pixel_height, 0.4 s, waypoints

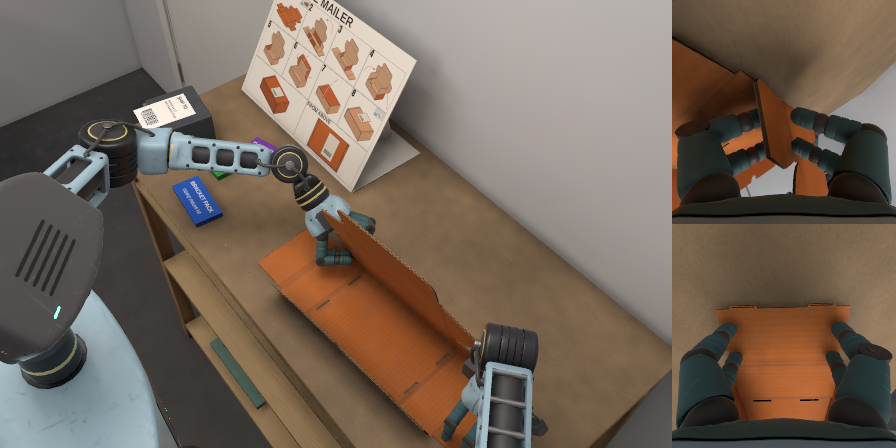R 224 1003 425, 0 100 0, -75 0 -66, 99, tips 18 -58 132, 19 57 131, -19 58 131, -19 -58 131. L 38 989 727, 57 67 -48, 82 -51 28, 13, tips 18 13 110, 19 -16 111, -19 -14 110, -19 15 111. Base. Camera 1018, 0 77 64, 100 0 0

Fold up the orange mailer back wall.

R479424001500500501499t499501501i500501500m500496501r500503501 L351261022539541477497t500500500i500501500m500501499r500497499 B500500500
